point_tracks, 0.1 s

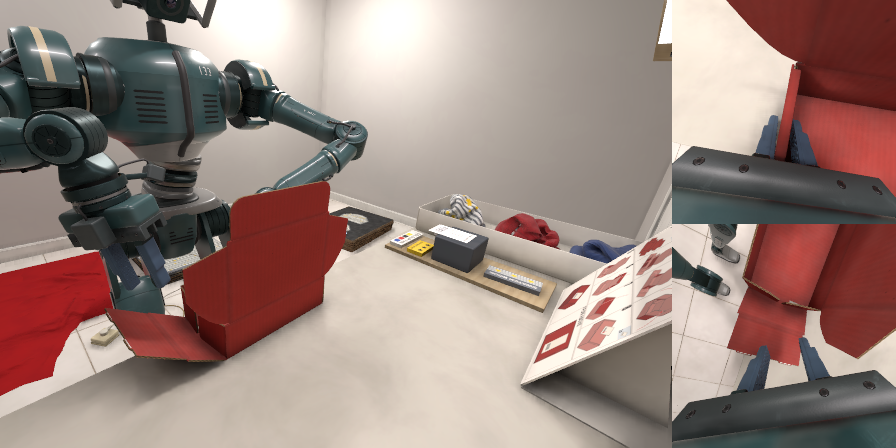R -279 81 461, 17 89 43, 98 -10 -19, 42. L -70 140 724, 43 90 8, -67 37 -64, 18. Base. Camera 1223, 7 -93 -37
0: (104.5, 203.3, 0.409)
1: (126.7, 279.4, 0.467)
2: (163.0, 276.4, 0.456)
10: (281.7, 237.1, 0.714)
11: (298.4, 288.1, 0.712)
12: (310.5, 279.8, 0.736)
base: (0.000, 0.000, 0.000)

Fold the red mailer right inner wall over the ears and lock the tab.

0: (81.0, 204.4, 0.390)
1: (110.2, 284.7, 0.445)
2: (148.5, 276.7, 0.442)
10: (280.9, 239.6, 0.715)
11: (299.4, 289.7, 0.714)
12: (310.5, 281.7, 0.736)
